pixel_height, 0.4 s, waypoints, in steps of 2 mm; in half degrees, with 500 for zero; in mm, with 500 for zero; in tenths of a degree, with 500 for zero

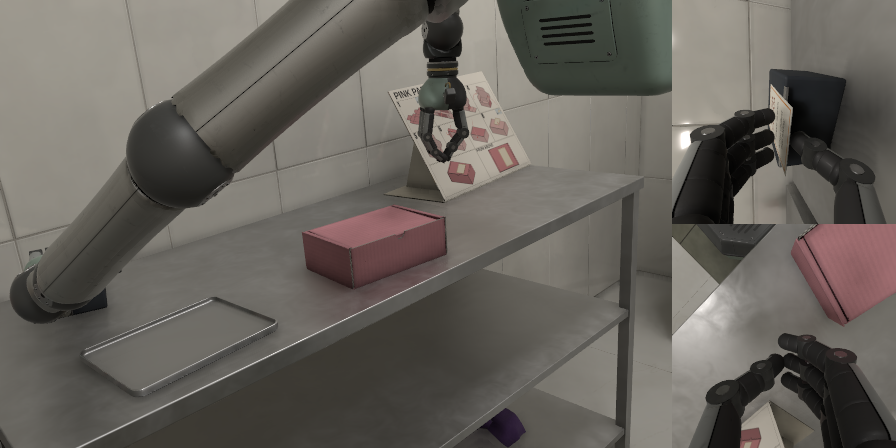R 187 248 1236, -6 100 -3, -100 -6 -8, 0, tips 0 -8 145, 23 4 146, 0 6 147, -23 2 146. L -486 337 958, -35 24 91, 8 97 -23, 15, tips 0 15 143, 23 -18 146, 0 -17 145, -23 -16 146. Base. Camera 1214, -3 29 96, 99 10 0

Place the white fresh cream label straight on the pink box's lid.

R442151483t500502498i500501500m500496499r500500500 L059278439500500500496t500500502i500503501m500503501r500503501 B500500500
